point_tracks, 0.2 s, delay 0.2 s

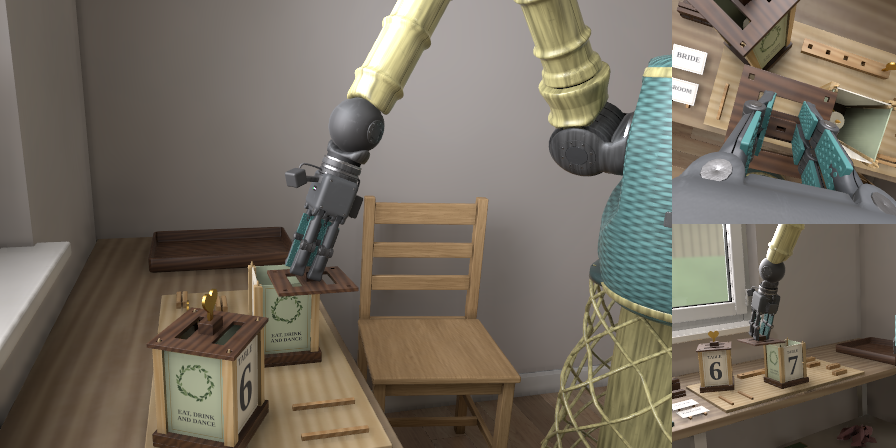R -48 62 913, -35 93 10, -26 -20 94, 31. Base. Camera 1275, 3 -96 -26
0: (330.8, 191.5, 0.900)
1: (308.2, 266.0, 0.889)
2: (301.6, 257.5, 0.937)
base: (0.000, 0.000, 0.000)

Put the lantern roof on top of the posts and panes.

0: (318.9, 172.0, 0.931)
1: (295.7, 243.0, 0.926)
2: (291.1, 236.4, 0.966)
